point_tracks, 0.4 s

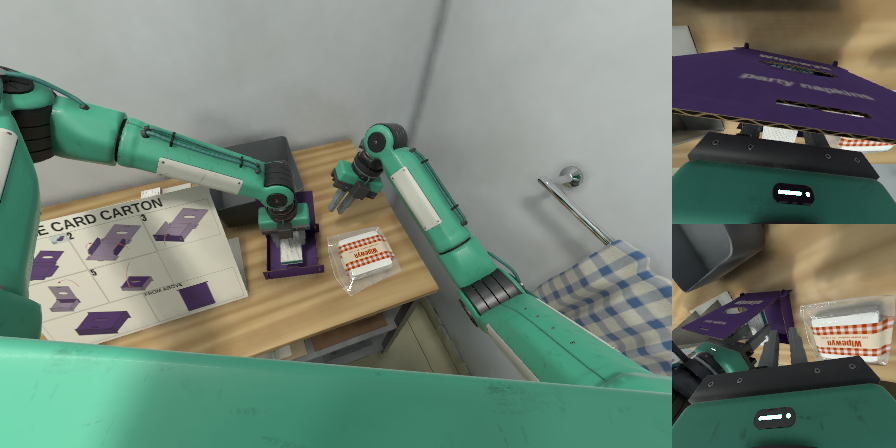R 2 -42 716, -49 62 61, 86 21 46, 16. L -118 43 735, 0 58 82, 99 -11 8, 51. Base. Camera 696, 0 -59 -81
0: (361.8, 171.4, 0.643)
1: (329.8, 204.7, 0.708)
2: (341.9, 208.1, 0.724)
10: (282.3, 211.4, 0.637)
11: (303.2, 238.1, 0.738)
12: (275.6, 241.4, 0.732)
base: (0.000, 0.000, 0.000)

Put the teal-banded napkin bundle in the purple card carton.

0: (361.8, 171.4, 0.643)
1: (329.8, 204.7, 0.708)
2: (341.9, 208.1, 0.725)
10: (282.7, 215.2, 0.650)
11: (301.4, 241.1, 0.751)
12: (277.8, 243.9, 0.746)
